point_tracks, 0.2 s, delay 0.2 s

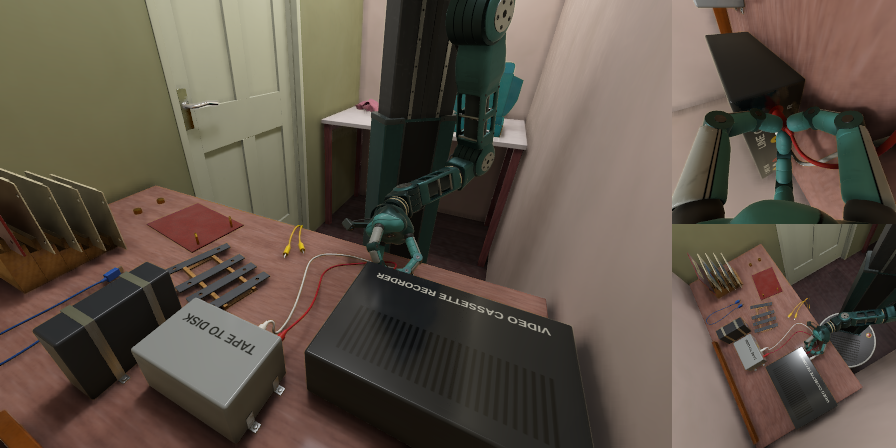R 101 106 589, -12 87 -49, 64 44 63, 8, tips 0 -11 137, 11 6 137, -11 7 137. Base. Camera 438, 1 -85 -52
0: (389.0, 224.1, 0.648)
1: (383.1, 275.1, 0.581)
2: (390.8, 279.8, 0.598)
3: (0.000, -0.011, 0.137)
4: (0.011, 0.006, 0.137)
5: (-0.011, 0.007, 0.137)
base: (0.000, 0.000, 0.000)

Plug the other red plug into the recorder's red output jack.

0: (386.6, 226.9, 0.638)
1: (381.4, 279.8, 0.573)
2: (387.1, 283.2, 0.585)
3: (0.000, -0.010, 0.136)
4: (0.006, 0.003, 0.136)
5: (-0.006, 0.004, 0.136)
